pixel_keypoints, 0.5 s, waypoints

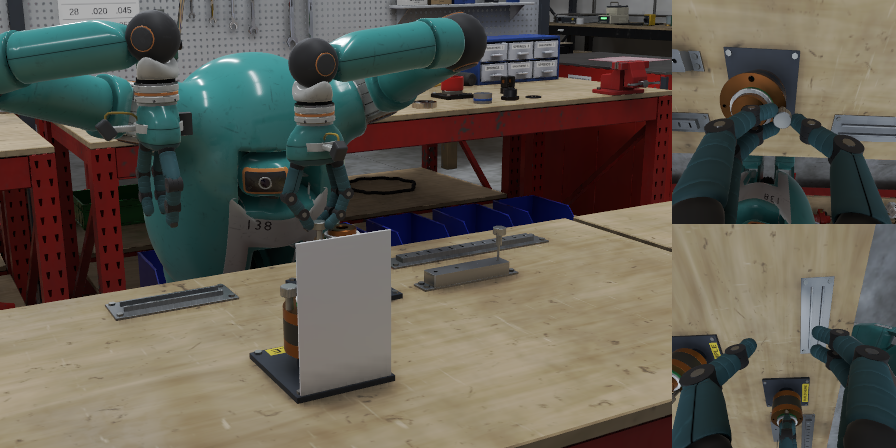R -240 -21 1247, 1 97 25, -45 -21 87, 61, tips 0 -40 146, 12 38 147, -12 38 147. L -28 -7 1355, 2 97 26, -90 13 -42, 11, tips 0 15 145, 12 -14 146, -12 -12 146. Base. Camera 1320, -2 -97 -26

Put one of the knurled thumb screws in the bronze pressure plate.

R323349500338486498320468501t500499500i500500500m500501500 L480375501476490511487493492t500490496i500510496m500505498
